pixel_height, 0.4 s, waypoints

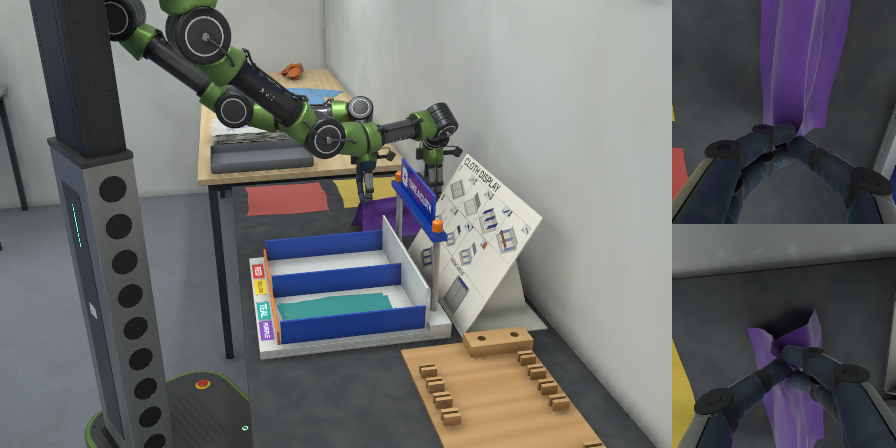R 260 694 1768, 3 100 -1, 17 -2 -99, 0, tips 0 -4 145, 12 7 147, -12 10 145. L 71 694 1740, 0 100 1, 18 1 -98, 0, tips 0 14 143, 12 1 145, -12 2 145. Base. Camera 795, -1 41 91, 100 2 0

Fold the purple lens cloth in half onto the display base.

R432175150500500500500t500512493i500487494m500497499 L365180149t500492497i500506497m500506497 B500500500
